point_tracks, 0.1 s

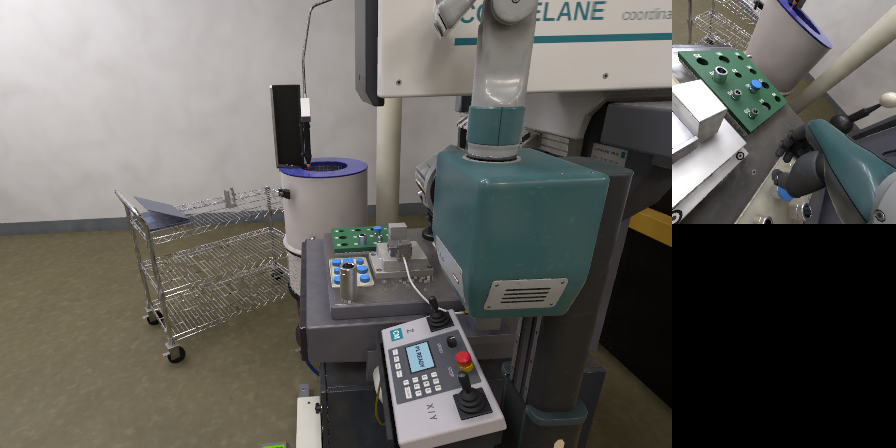R 340 1 1331, 3 93 36, -33 -33 89, 16, tips 15 31 124, 23 62 125, 6 62 125, -10 40 66, -21 39 59. Base. Camera 610, -3 -93 -36
0: (436.5, 189.4, 1.289)
1: (437.4, 225.0, 1.315)
2: (431.5, 221.5, 1.347)
3: (0.015, 0.031, 0.124)
4: (0.023, 0.062, 0.125)
5: (0.006, 0.062, 0.125)
6: (-0.010, 0.040, 0.066)
7: (-0.021, 0.039, 0.059)
base: (0.000, 0.000, 0.000)

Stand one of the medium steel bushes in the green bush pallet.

0: (437.2, 190.0, 1.287)
1: (438.2, 225.7, 1.312)
2: (432.0, 222.0, 1.346)
3: (0.015, 0.028, 0.124)
4: (0.023, 0.065, 0.125)
5: (0.006, 0.065, 0.125)
7: (-0.021, 0.039, 0.060)
